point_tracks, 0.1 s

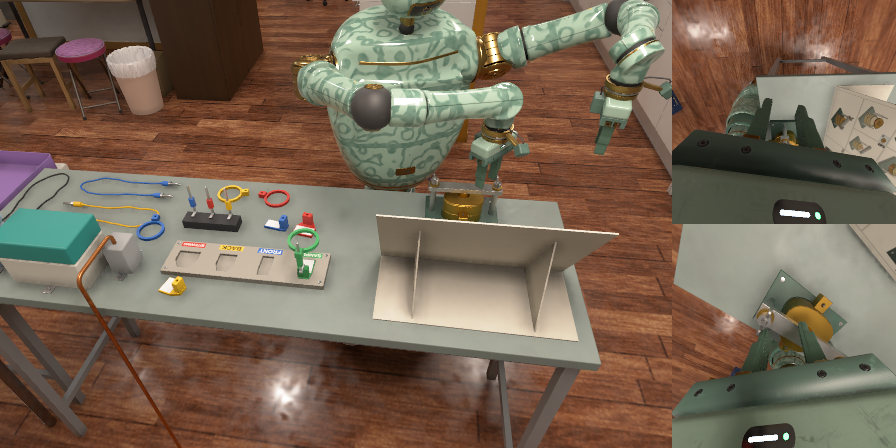R 369 -111 1178, 4 73 68, -78 45 -44, 39. L 588 -178 1066, 5 74 68, -41 63 -66, 33. Base. Camera 855, -4 -74 -67
0: (494.4, 135.7, 1.097)
1: (493.1, 172.8, 1.191)
2: (477.5, 182.6, 1.165)
10: (618.8, 93.1, 0.984)
11: (599.3, 149.1, 1.048)
12: (600.3, 136.6, 1.083)
base: (0.000, 0.000, 0.000)

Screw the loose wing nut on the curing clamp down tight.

0: (503.6, 136.3, 1.093)
1: (501.5, 173.3, 1.188)
2: (486.2, 183.4, 1.161)
10: (618.9, 93.2, 0.985)
11: (599.4, 149.2, 1.048)
12: (600.3, 136.6, 1.083)
